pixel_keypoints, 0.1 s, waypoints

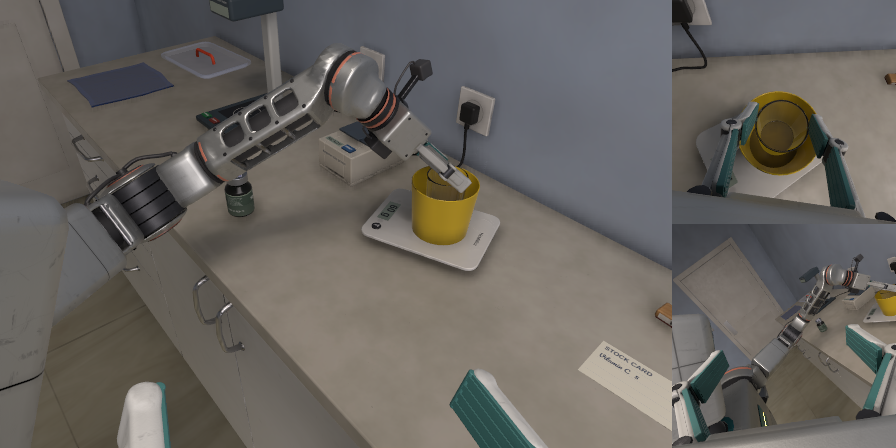R -2 74 226, -36 -51 78, 88 10 47, 144. L 189 -92 877, 68 41 61, 33 58 -75, 68. Camera 1520, -1 -79 -61

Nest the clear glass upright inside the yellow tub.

R657955499288770493637738503 L567382518619453521598418512
